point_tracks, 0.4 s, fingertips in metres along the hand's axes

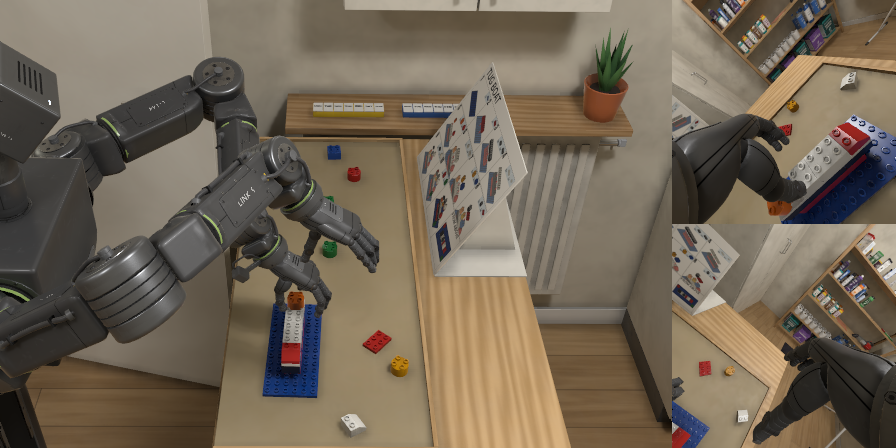R 3 50 1262, -1 77 63, 100 2 0, 81, tips 13 -10 103, 18 89 104, 3 90 105, -11 90 102, -24 88 86. L -63 150 1497, -2 77 64, -99 -8 7, 50, tips 13 -8 104, 20 -70 105, 5 -70 105, -8 -34 53, -18 -33 47. Base. Camera 1172, 1 -77 -64
0: (338.7, 193.1, 1.186)
1: (303.9, 255.9, 1.262)
2: (370.7, 257.0, 1.262)
3 thumb: (0.013, -0.010, 0.103)
4 index: (0.018, 0.089, 0.104)
5 middle: (0.003, 0.090, 0.105)
6 ring: (-0.011, 0.090, 0.102)
7 little: (-0.024, 0.088, 0.086)
10: (299.1, 256.8, 1.420)
11: (280.6, 305.2, 1.499)
12: (319.2, 308.6, 1.494)
13 thumb: (0.013, -0.008, 0.104)
14 index: (0.020, -0.070, 0.105)
15 middle: (0.005, -0.070, 0.105)
16 ring: (-0.008, -0.034, 0.053)
17 little: (-0.018, -0.033, 0.047)
base: (0.000, 0.000, 0.000)

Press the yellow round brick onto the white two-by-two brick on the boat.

0: (338.9, 193.2, 1.187)
1: (304.1, 256.0, 1.262)
2: (370.9, 257.1, 1.263)
10: (336.3, 263.2, 1.402)
11: (317.4, 307.7, 1.489)
12: (353.4, 319.8, 1.468)
16 ring: (-0.008, -0.034, 0.055)
17 little: (-0.018, -0.032, 0.049)
